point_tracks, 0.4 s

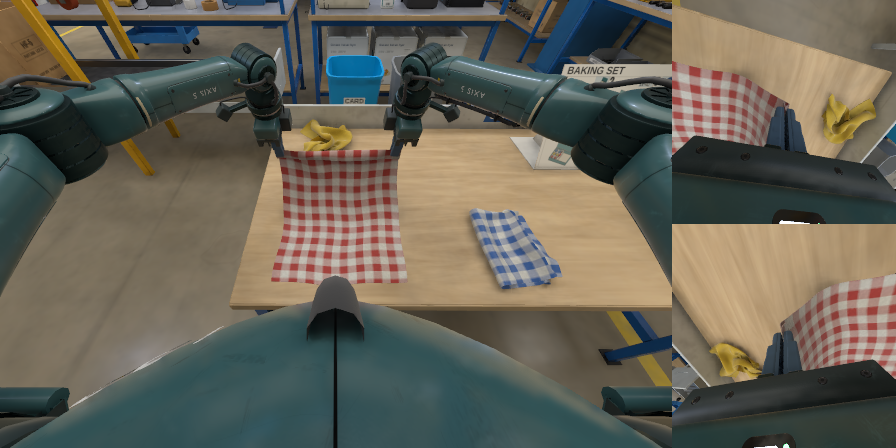R 148 -186 626, -2 42 91, -2 91 -42, 2. L -142 -185 627, 1 42 91, 0 -91 42, 2. Base. Head 0 52. Camera 544, 0 -62 -78
0: (407.9, 109.1, 0.517)
1: (393.8, 145.4, 0.631)
2: (394.5, 152.4, 0.622)
10: (266.1, 109.4, 0.518)
11: (278.9, 145.7, 0.632)
12: (278.0, 152.7, 0.622)
base: (0.000, 0.000, 0.000)
head: (-0.002, 0.899)

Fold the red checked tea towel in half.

0: (410.0, 119.8, 0.493)
1: (395.5, 157.6, 0.605)
2: (396.3, 164.2, 0.595)
10: (261.9, 120.0, 0.494)
11: (275.7, 157.9, 0.605)
12: (274.8, 164.3, 0.596)
head: (-0.004, 0.899)
